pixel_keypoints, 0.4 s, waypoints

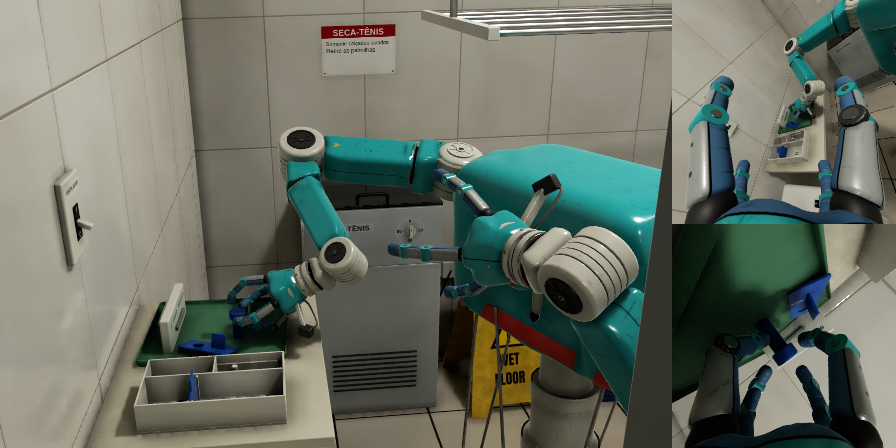R -171 161 1275, -87 45 22, -50 -81 -30, 45, tips 0 -29 123, 29 0 123, 0 29 123, -29 0 123. L 134 14 843, -48 -15 86, 87 -22 45, 126, tips 0 73 123, 73 0 123, 0 -73 123, -73 0 123. Base. Camera 638, -2 -94 -34

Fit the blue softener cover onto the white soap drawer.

R476574490430640492409595493t500500500i500500500m500500500r500500500 L679544500 B500500500
